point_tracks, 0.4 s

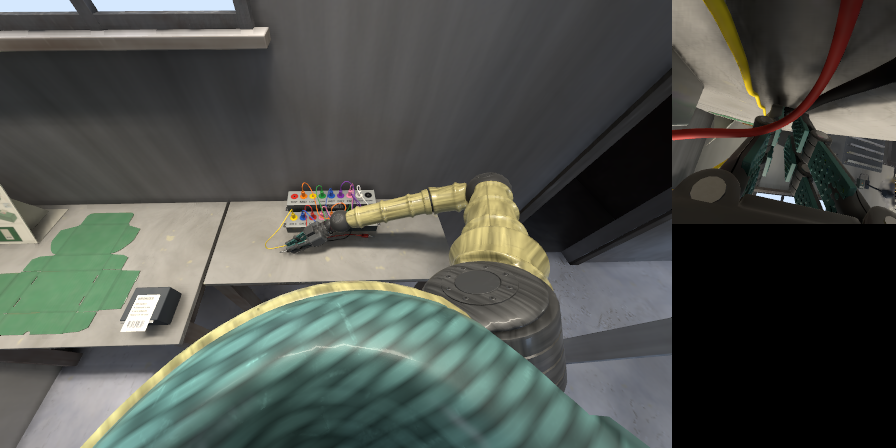R -179 93 923, -86 45 25, 25 79 -56, 13. Base. Head -30 54. Camera 836, 0 -58 -81
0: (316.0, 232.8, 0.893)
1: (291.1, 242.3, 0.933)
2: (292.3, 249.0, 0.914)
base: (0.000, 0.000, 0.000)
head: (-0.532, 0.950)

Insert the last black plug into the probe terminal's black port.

0: (319.7, 227.3, 0.861)
1: (294.9, 239.4, 0.901)
2: (295.8, 243.7, 0.890)
head: (-0.529, 0.948)
